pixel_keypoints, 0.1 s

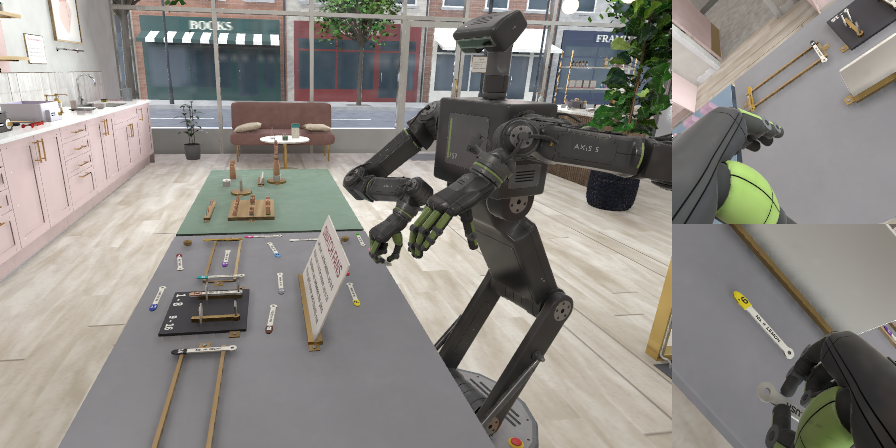R 136 110 1272, -3 95 31, -91 11 -41, 1, tips 18 34 106, 18 57 108, 7 44 67, -10 42 60, -21 40 54. L 197 40 833, -2 95 32, 98 -5 22, 96, tips 15 12 123, 21 -106 124, 4 -106 125, -13 -107 122, -28 -104 102. Base. Camera 561, 2 -95 -32

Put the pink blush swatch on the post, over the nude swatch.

R545482519544543518541543519t501503499i501497499m500500500r500499500l501500501 L613435501635528500577534500 B500500500
